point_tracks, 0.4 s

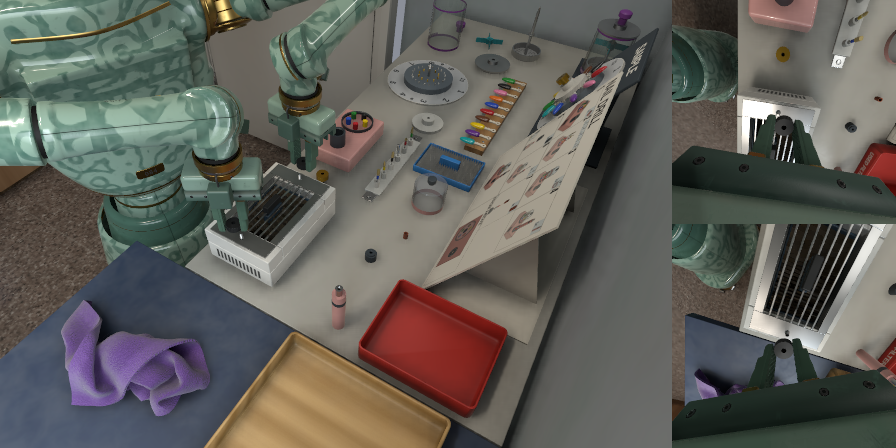R -167 -3 804, -1 67 75, 100 -1 2, 24. L -59 -117 902, -2 66 75, 81 45 -38, 24. Base. Camera 725, 1 -66 -75
0: (219.9, 166.0, 0.714)
1: (218.5, 221.5, 0.803)
2: (245.8, 221.2, 0.804)
10: (300.0, 103.9, 0.812)
11: (312.1, 164.0, 0.893)
12: (293.0, 154.4, 0.910)
base: (0.000, 0.000, 0.000)

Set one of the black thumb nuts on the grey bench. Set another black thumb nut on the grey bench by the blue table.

0: (179.7, 196.2, 0.678)
1: (191.0, 249.1, 0.770)
2: (203.0, 251.4, 0.767)
10: (348.2, 117.6, 0.789)
11: (347.5, 176.6, 0.873)
12: (343.9, 169.3, 0.885)
